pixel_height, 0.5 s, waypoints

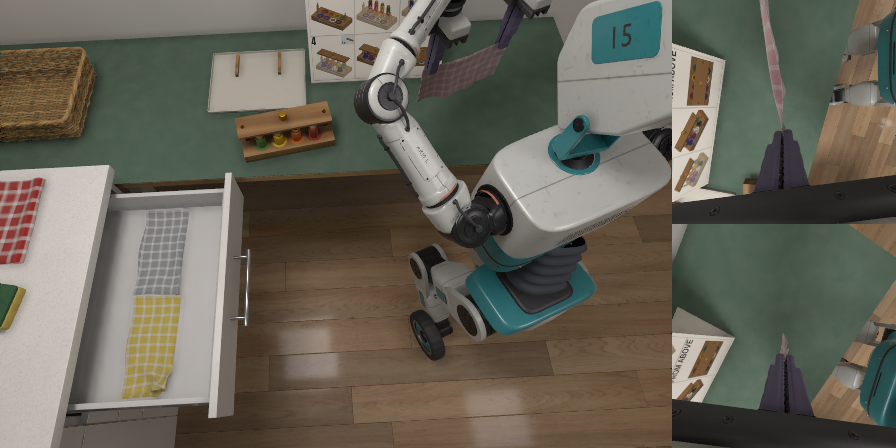R 415 753 840, 0 100 -1, 41 -1 -91, 2. L 224 753 756, 0 100 0, 41 0 -91, 2. Base. Camera 1002, -2 92 40, 100 2 0

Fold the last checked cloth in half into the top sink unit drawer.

R502041250500500500498 L430067248500500500498 B472495673
